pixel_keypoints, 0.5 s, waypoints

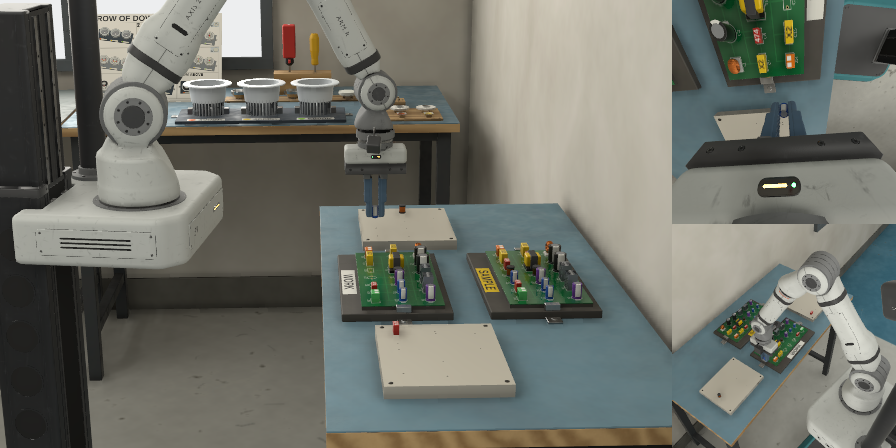R 72 -27 2073, 1 95 30, -100 2 -2, 11. Base. Camera 680, -1 -96 -29

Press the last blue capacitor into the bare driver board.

R536426411542528412530528412 B500500500
